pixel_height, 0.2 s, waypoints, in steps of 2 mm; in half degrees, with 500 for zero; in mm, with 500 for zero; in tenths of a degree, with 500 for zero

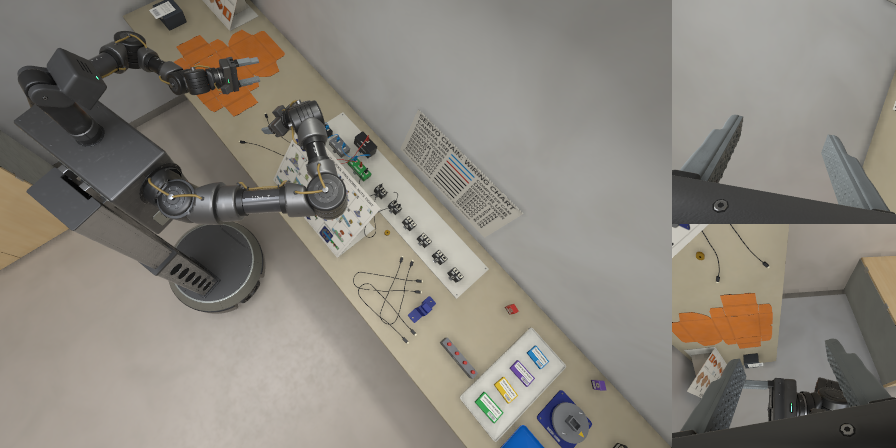R -151 1021 712, -53 75 40, -60 0 -80, 72. L -227 1024 933, 90 13 41, -9 99 -13, 72. Base. Camera 2284, 6 94 32, 100 -6 0

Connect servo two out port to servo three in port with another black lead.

R272122632500501500500 L255069630 B512501629
